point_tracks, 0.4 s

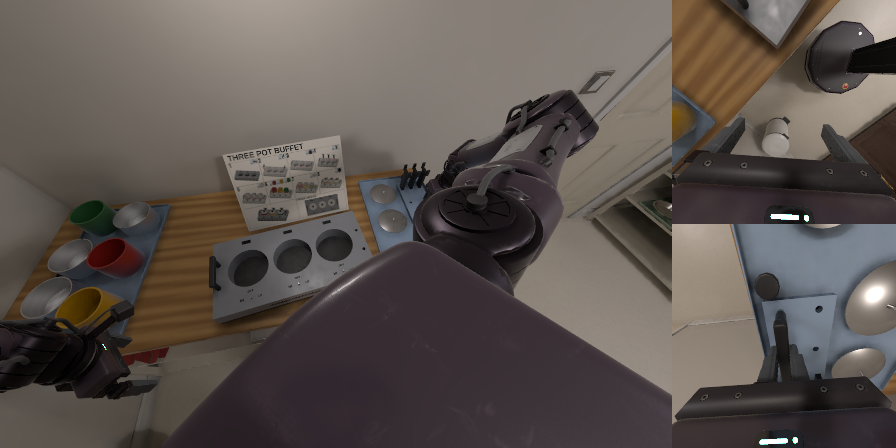R 388 -99 904, -3 39 92, -99 13 -9, 15. L -417 289 466, 0 57 82, 76 53 -37, 110. Base. Head -49 55. Camera 762, 0 -57 -82
0: (445.7, 181.8, 0.794)
1: (435.3, 197.9, 0.906)
2: (427.1, 198.9, 0.903)
10: (80.0, 358.0, 0.367)
11: (148.8, 387.0, 0.442)
12: (121.5, 339.5, 0.489)
base: (0.000, 0.000, 0.000)
head: (-0.861, 0.962)

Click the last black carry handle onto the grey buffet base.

0: (450.1, 174.2, 0.764)
1: (436.9, 192.0, 0.876)
2: (432.1, 192.6, 0.874)
10: (79.7, 358.5, 0.366)
11: (148.7, 387.3, 0.441)
12: (121.3, 339.7, 0.489)
